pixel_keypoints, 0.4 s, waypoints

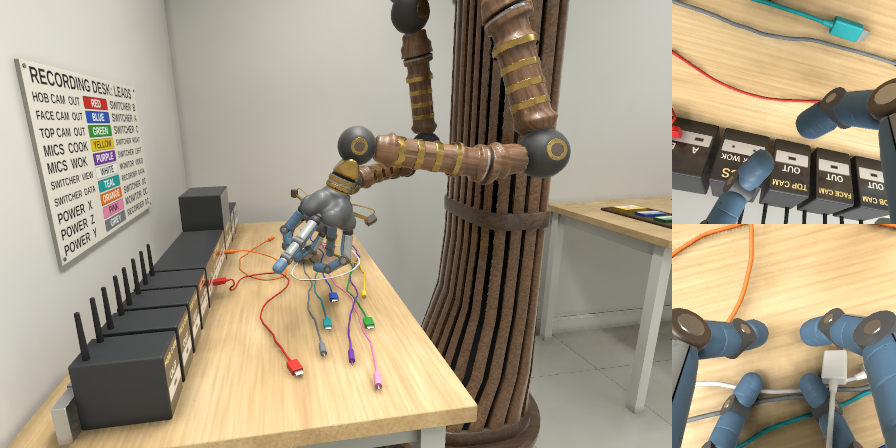R -139 77 1300, -63 73 26, 62 28 73, 51, tips 0 -31 179, 32 0 179, -5 39 182, -43 2 183. L -67 91 886, -39 90 17, 86 43 -28, 33, tips 0 26 163, 143 0 160, 0 -26 163, -144 0 159. Base. Camera 436, -3 -97 -25

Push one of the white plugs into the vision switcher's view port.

R478471491452515495466520488t500499501i500500500m505496499r510498496 L490486500478566501460552499t500500500i504500496m500500500r498500498 B500500500
